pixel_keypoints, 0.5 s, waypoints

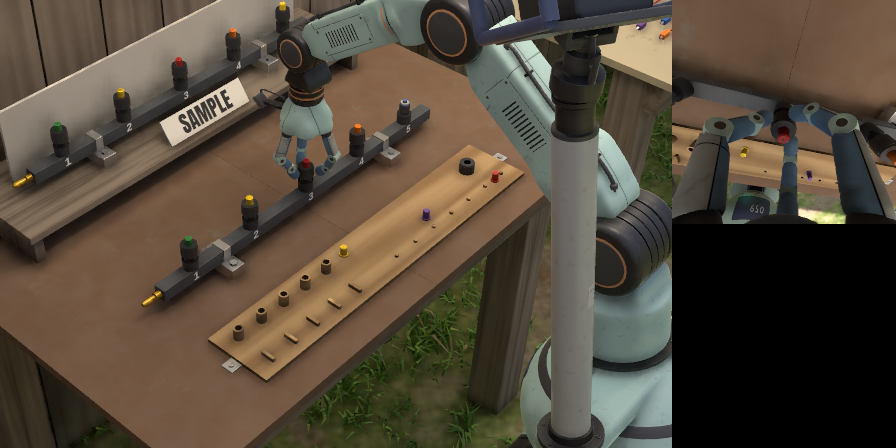R -53 -100 1977, -2 76 65, 84 -34 42, 30, tips 0 -23 146, 22 2 145, -14 19 145. Base. Camera 2109, 2 -76 -65

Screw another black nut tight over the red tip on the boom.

R471311489459403490480390489t500500500i499502500m498499500 B500500500
